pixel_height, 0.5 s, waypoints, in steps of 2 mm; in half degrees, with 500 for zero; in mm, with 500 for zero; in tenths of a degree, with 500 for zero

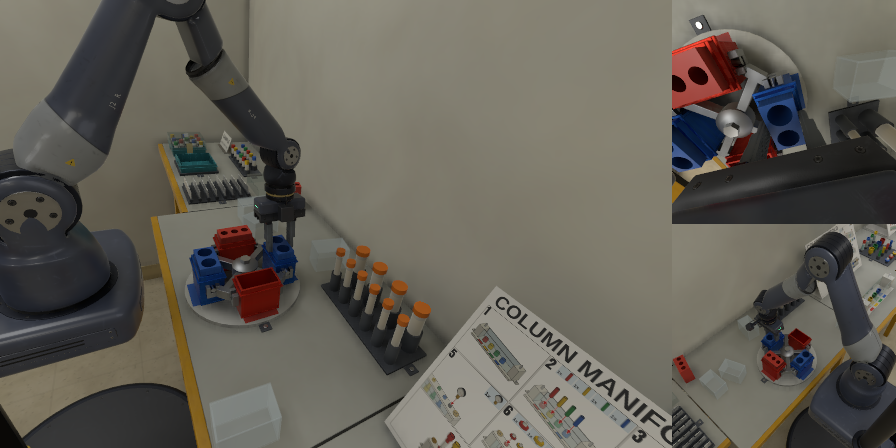R -71 459 662, 7 99 -12, 86 0 52, 42. Base. Camera 1363, 7 50 86, 99 -15 0

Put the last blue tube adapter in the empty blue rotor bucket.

R279243452500500500511 B500500500
